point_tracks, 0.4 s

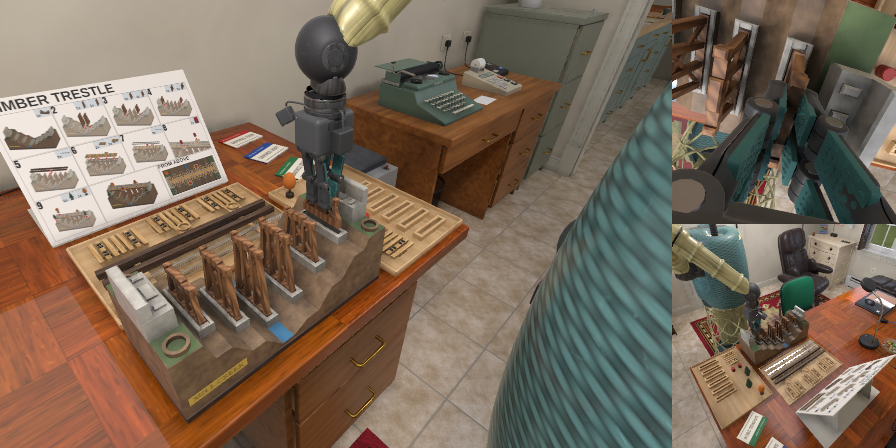R -23 -53 662, -4 81 58, 69 -40 60, 9. Base. Camera 525, 4 -81 -58
0: (323.3, 126.5, 0.592)
1: (315.6, 195.5, 0.653)
2: (327.5, 189.7, 0.671)
base: (0.000, 0.000, 0.000)

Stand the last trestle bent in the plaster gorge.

0: (323.6, 129.4, 0.594)
1: (316.7, 197.6, 0.657)
2: (327.0, 192.5, 0.672)
